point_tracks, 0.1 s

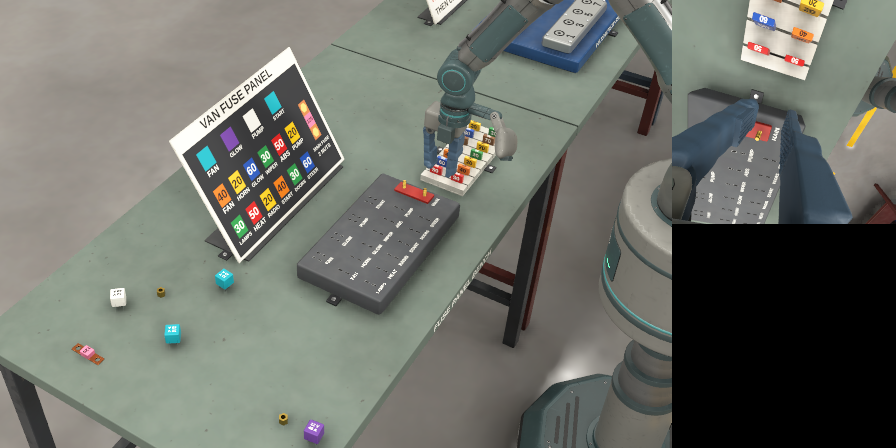R 246 -121 1991, -1 75 67, 85 36 -39, 32. Base. Camera 1346, 0 -74 -67
0: (452.6, 122.9, 1.911)
1: (436.8, 163.8, 2.001)
2: (458.1, 171.7, 1.981)
base: (0.000, 0.000, 0.000)

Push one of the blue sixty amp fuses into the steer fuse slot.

0: (461.6, 105.6, 1.958)
1: (445.9, 146.1, 2.049)
2: (466.8, 153.7, 2.029)
